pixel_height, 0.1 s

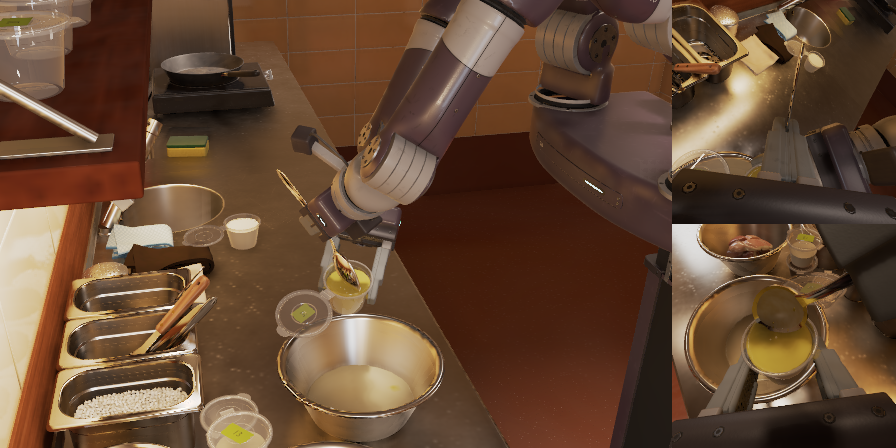R 15 535 854, -24 66 -71, -97 -14 20, 56. L -30 438 863, -42 62 66, 68 -27 68, 1. Camera 676, 0 46 89, 100 0 0

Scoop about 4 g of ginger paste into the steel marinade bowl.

R347287141500500500492 L310223251495499489499
